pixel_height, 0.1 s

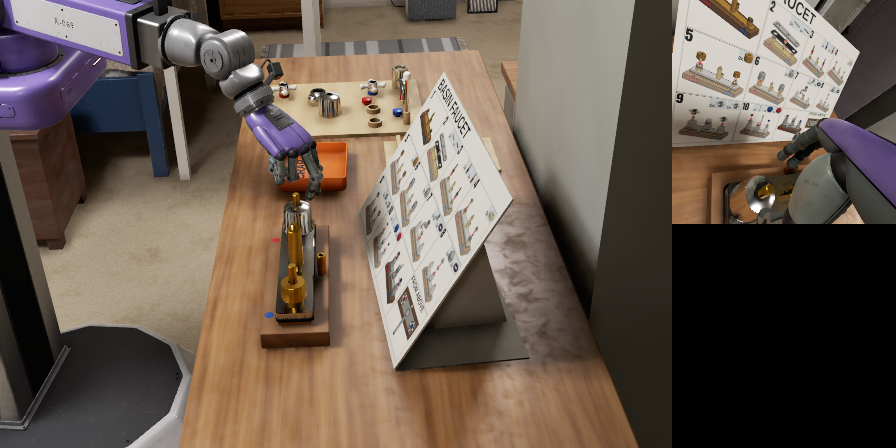R -90 688 1229, 1 100 0, 77 0 -64, 56, tips 15 12 122, 23 83 123, 6 82 123, -8 30 75, -17 31 65. Camera 824, -2 53 85, 100 4 0

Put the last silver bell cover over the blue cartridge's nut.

R296183136t500501500i500501500m500500500r500501503l500502506
